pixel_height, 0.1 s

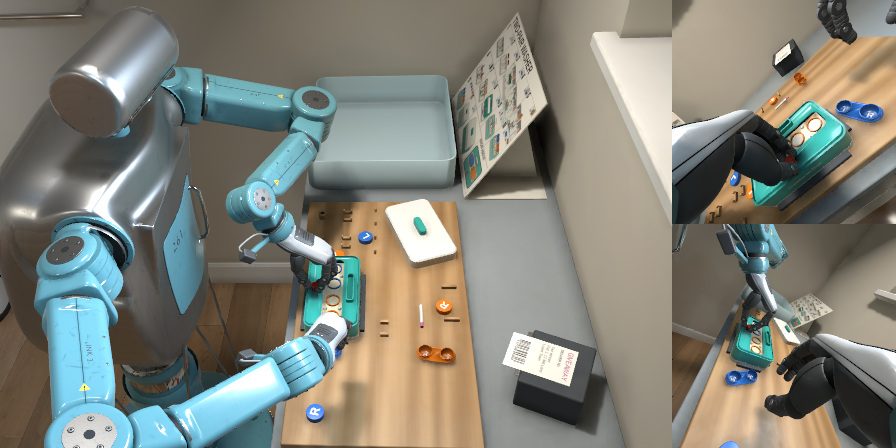R -61 938 691, 1 97 25, 47 -22 85, 34, tips 15 22 124, 21 71 125, 4 71 125. L -92 985 893, -2 100 0, -100 -2 5, 6, tips 15 -34 125, 24 -55 126, 6 -56 125. Base. Camera 1067, -3 68 73, 100 5 0

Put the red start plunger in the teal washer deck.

R327353130t500500501i500500500m499500501 L314283082500500500494t501492497i499506498m500503498 B500500500
